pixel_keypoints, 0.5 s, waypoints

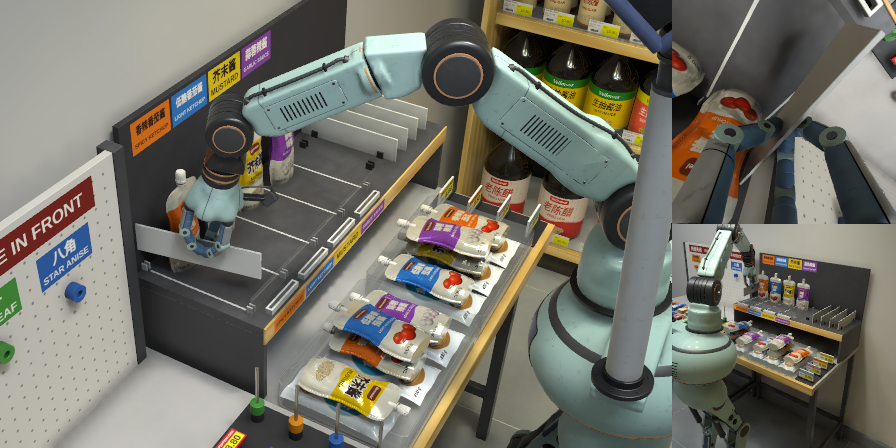R -220 39 1528, -25 75 62, -30 55 -78, 0, tips 0 -9 145, 5 4 145, -5 4 145. Base. Camera 1214, 4 -80 -60

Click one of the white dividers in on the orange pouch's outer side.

R383463504378527515363558494t500530478i467479464m533479465 B500500500
